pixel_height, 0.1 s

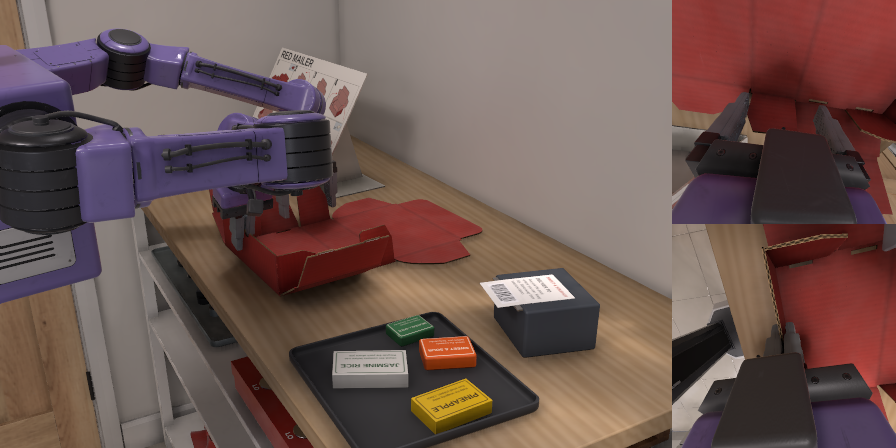R -189 549 1248, -13 97 23, 87 0 48, 7. L -76 551 1412, 1 100 0, -88 1 -48, 94. Base. Camera 596, -1 39 92, 100 3 0

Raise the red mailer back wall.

R242241043500501500499 L303203049500499500500 B500500500
